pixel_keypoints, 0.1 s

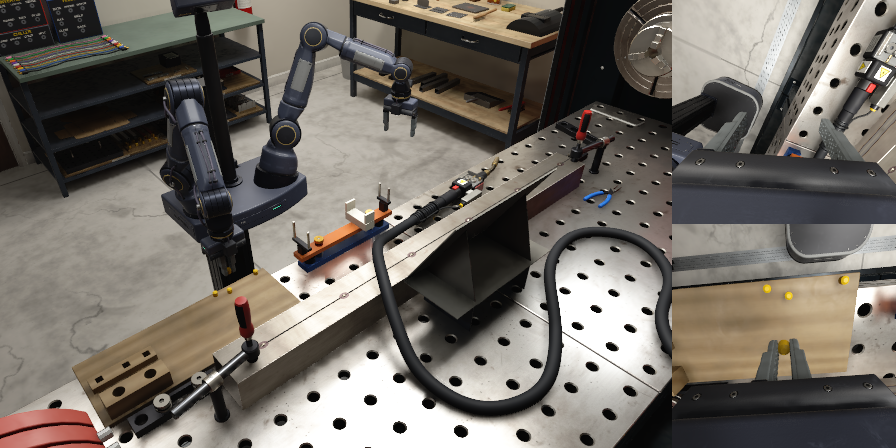R -301 126 1519, 3 80 59, 76 -40 51, 14. L 228 -339 1959, 3 81 59, 86 28 -42, 92. Base. Camera 1988, -2 -81 -59

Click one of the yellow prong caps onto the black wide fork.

R404500511406553513412549508 L563312500576363500548354500 B500500500
